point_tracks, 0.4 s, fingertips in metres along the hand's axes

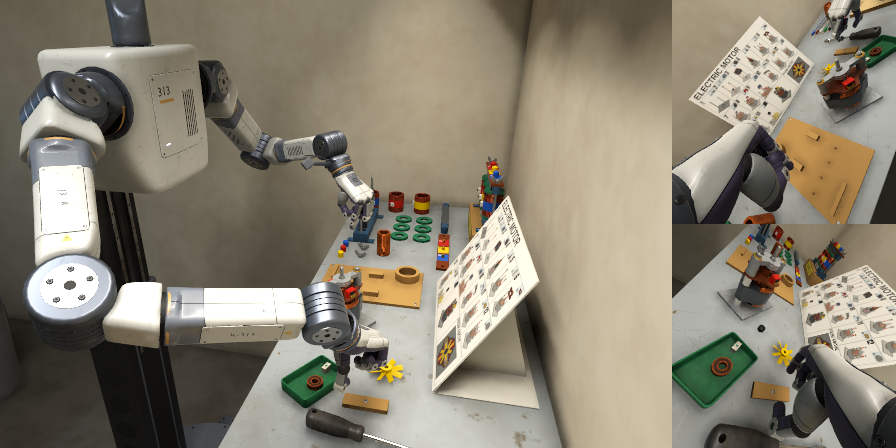R 35 275 824, 4 93 36, 56 -32 76, 28, tips 16 17 107, 16 78 110, 6 43 75, -10 40 66, -22 39 59. L 47 4 1219, -2 91 41, -73 -29 62, 0, tips 21 -43 80, 18 -44 123, 6 -44 74, -10 -41 66, -22 -39 60. Base. Camera 644, -1 -92 -39
0: (352.9, 319.0, 0.780)
1: (347.2, 384.1, 0.805)
2: (361.5, 368.7, 0.842)
3 thumb: (0.016, 0.017, 0.107)
4 index: (0.016, 0.078, 0.110)
5 middle: (0.006, 0.043, 0.075)
6 ring: (-0.010, 0.040, 0.066)
7 little: (-0.022, 0.039, 0.059)
10: (354.1, 181.4, 1.170)
11: (349.8, 223.3, 1.225)
12: (355.5, 225.5, 1.212)
13 thumb: (0.021, -0.043, 0.080)
14 index: (0.018, -0.044, 0.123)
15 middle: (0.006, -0.044, 0.074)
16 ring: (-0.010, -0.041, 0.066)
17 little: (-0.022, -0.039, 0.060)
base: (0.000, 0.000, 0.000)

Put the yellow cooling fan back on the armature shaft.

0: (382.3, 300.2, 0.856)
1: (374.3, 358.0, 0.887)
2: (389.4, 350.3, 0.909)
3 thumb: (0.017, 0.023, 0.106)
4 index: (0.017, 0.071, 0.108)
6 ring: (-0.010, 0.041, 0.066)
7 little: (-0.021, 0.039, 0.059)
10: (354.0, 181.4, 1.170)
11: (349.8, 223.3, 1.225)
12: (355.4, 225.5, 1.212)
13 thumb: (0.021, -0.044, 0.080)
14 index: (0.018, -0.046, 0.123)
17 little: (-0.022, -0.039, 0.059)
